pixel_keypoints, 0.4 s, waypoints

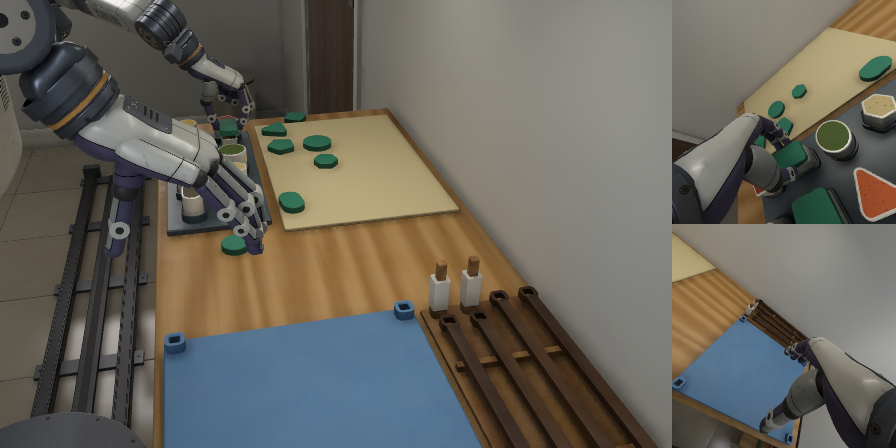R -134 11 588, 1 86 51, 98 -11 18, 96, tips 15 -12 123, 21 106 124, 4 106 125, -13 107 122, -28 104 102. L -214 -200 1320, 0 86 51, -98 11 -18, 29, tips 15 -25 124, 24 -69 125, 6 -69 125, -10 -42 56, -22 -42 51. Base. Camera 582, -1 -86 -51

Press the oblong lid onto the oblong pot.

R328326501 L387267502383356503400354501t505460482i498521493m499521491r500500500l501500500 B500500500
